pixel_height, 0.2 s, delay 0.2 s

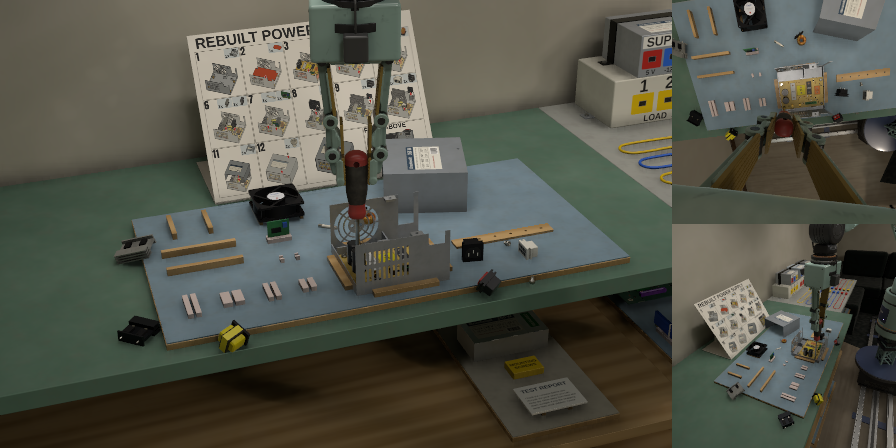R 8 606 1347, -1 100 -1, 100 1 2, 30. Base. Camera 816, -2 46 89, 100 3 0

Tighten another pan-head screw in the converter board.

R356166208501575501491 B500500500
